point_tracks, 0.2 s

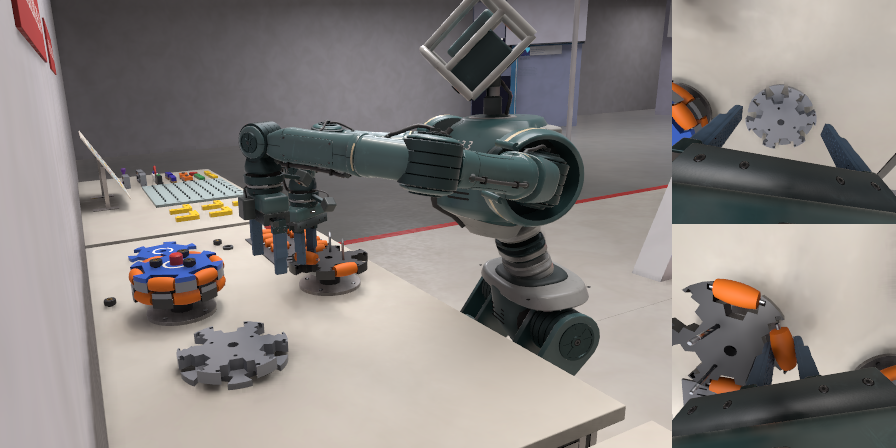R -67 74 1253, 4 97 25, -56 23 -80, 28. L -120 60 990, 3 97 26, 45 22 -87, 110. Base. Camera 480, -4 -97 -26
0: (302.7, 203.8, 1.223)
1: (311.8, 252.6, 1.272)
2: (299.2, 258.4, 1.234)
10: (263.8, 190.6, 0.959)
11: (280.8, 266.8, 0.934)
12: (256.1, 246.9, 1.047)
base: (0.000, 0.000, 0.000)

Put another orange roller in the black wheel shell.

0: (302.7, 205.2, 1.224)
1: (308.3, 255.5, 1.262)
2: (303.0, 258.0, 1.246)
10: (264.0, 190.6, 0.959)
11: (281.0, 266.8, 0.934)
12: (256.2, 246.9, 1.046)
